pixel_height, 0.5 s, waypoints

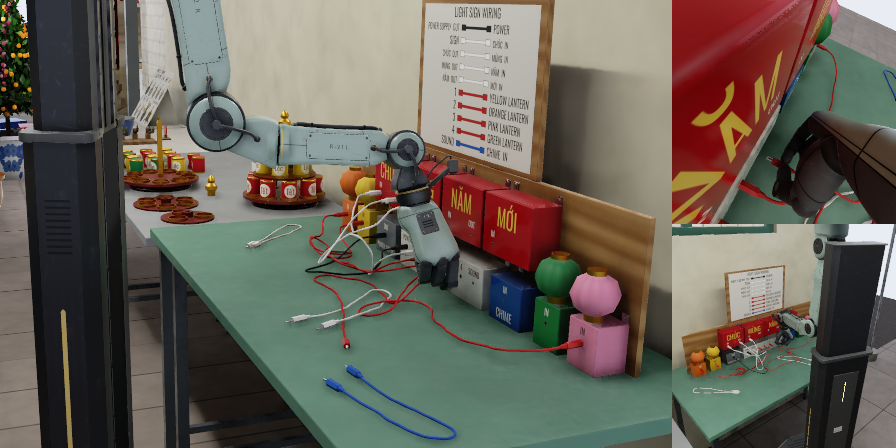R 201 507 1660, 6 89 45, 34 41 -85, 0, tips 22 44 129, 25 66 131, 9 54 75, -13 52 67. Base. Camera 546, 0 23 97, 100 -2 0

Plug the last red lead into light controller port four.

R443281037t501510495i502490494m500501500r500500500 B500500500
